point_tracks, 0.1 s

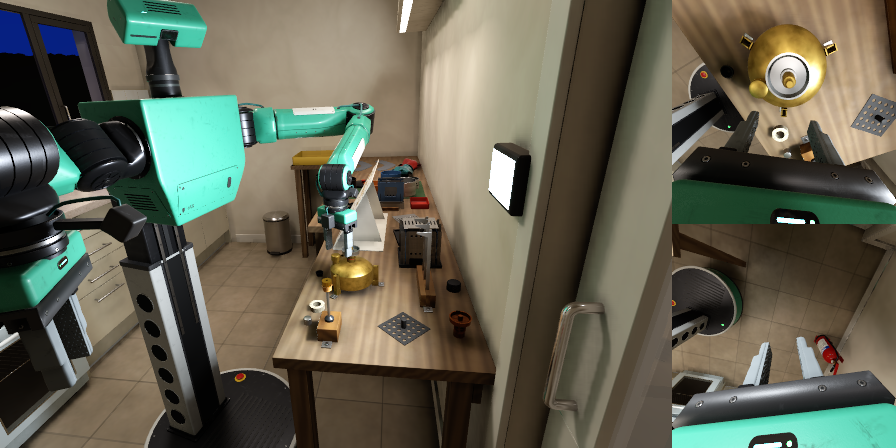R -270 139 350, 5 93 35, 28 33 -90, 34. L 7 71 988, 5 93 36, 71 22 -67, 66. Base. Camera 566, -5 -93 -36
0: (25.5, 252.7, 0.307)
1: (78.9, 342.5, 0.374)
2: (56.5, 379.2, 0.325)
10: (335.3, 208.0, 0.945)
11: (348.4, 251.8, 0.960)
12: (327.1, 243.7, 1.017)
base: (0.000, 0.000, 0.000)

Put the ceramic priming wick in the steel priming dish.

0: (25.7, 252.5, 0.307)
1: (78.9, 342.3, 0.374)
2: (56.5, 379.0, 0.326)
10: (325.3, 217.5, 0.921)
11: (338.8, 262.3, 0.935)
12: (317.5, 253.4, 0.993)
